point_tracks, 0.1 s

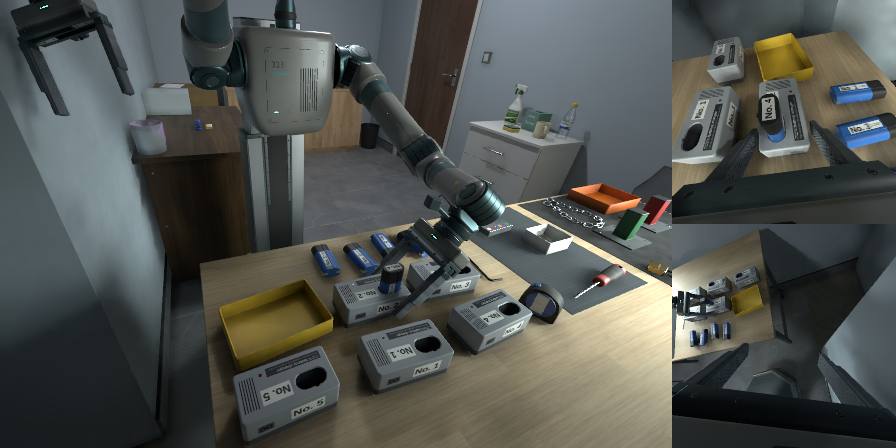R -468 -242 591, 28 94 20, -96 27 6, 128. L 105 145 638, -68 72 15, -36 -50 79, 94. Camera 1258, 6 -85 -52
0: (63.4, 30.9, 0.567)
1: (127.4, 86.0, 0.587)
2: (57.0, 108.6, 0.596)
10: (427.3, 252.3, 0.620)
11: (372.9, 275.4, 0.683)
12: (399.8, 313.0, 0.593)

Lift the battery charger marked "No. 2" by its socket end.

0: (63.6, 30.9, 0.567)
1: (127.6, 86.0, 0.588)
2: (57.1, 108.6, 0.596)
10: (425.5, 254.2, 0.622)
11: (371.5, 277.2, 0.685)
12: (398.1, 314.9, 0.595)
